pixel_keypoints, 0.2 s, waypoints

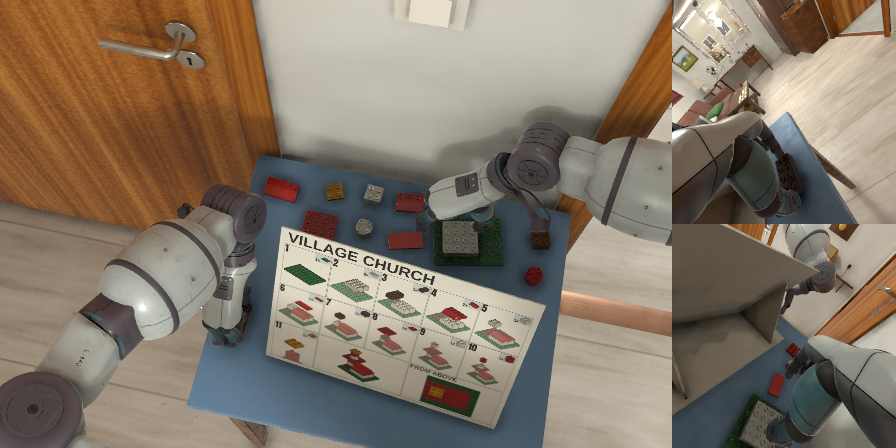R 203 2 1442, 4 38 93, -100 1 4, 50, tips 21 10 153, 21 105 155, 9 54 93. L -177 172 1471, 16 40 90, 23 -90 36, 37, tips 22 -17 153, 22 -95 154, 9 -54 91. Base. Camera 1449, -2 -38 -93

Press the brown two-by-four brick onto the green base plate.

R620459500635500500593500500t500499500i500500500m500500500 L382609500405624498398657502t503463492i505536491m500501496 B500500500
